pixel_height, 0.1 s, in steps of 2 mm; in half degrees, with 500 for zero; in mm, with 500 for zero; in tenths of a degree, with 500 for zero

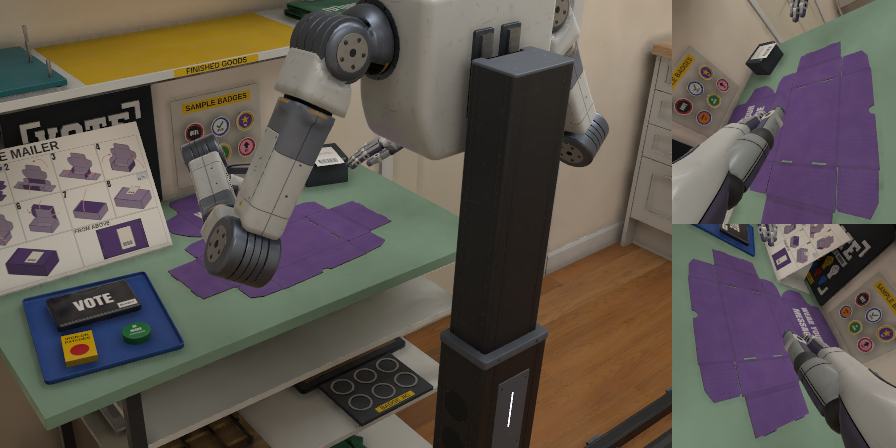R 139 795 1746, -1 100 0, -100 -1 7, 30, tips 55 104 74, 27 143 97, 5 153 102, -18 145 97, -39 120 88. L -205 795 1494, 0 100 0, -24 0 -97, 30, tips 55 -104 74, 27 -144 97, 5 -153 102, -18 -145 97, -39 -121 88. Base. Camera 1766, 0 47 88, 100 0 0

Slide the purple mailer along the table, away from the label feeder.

R377187465500493500499t501500500i500500500m500500500r500500500l499502497 L233236464500502500501i500500500m500500500r500500500l499498497
